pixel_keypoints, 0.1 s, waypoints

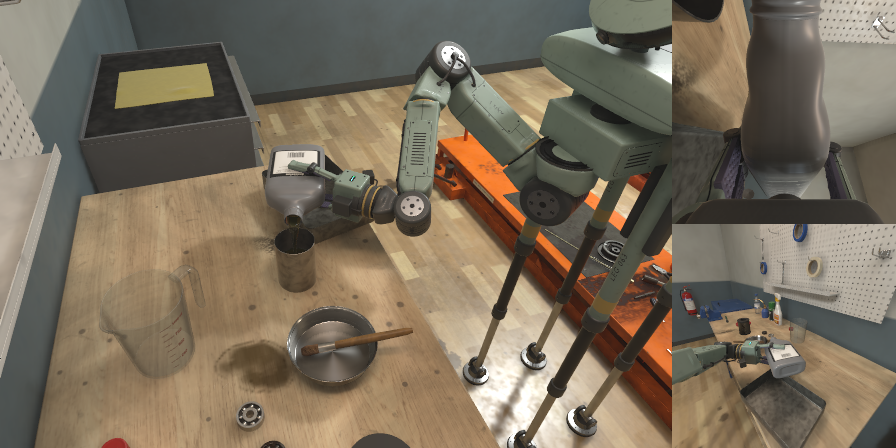R -77 -90 930, -90 -29 32, 0 -75 -67, 55. Camera 674, 0 -77 -64

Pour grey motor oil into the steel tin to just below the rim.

R515457500462453498461413503
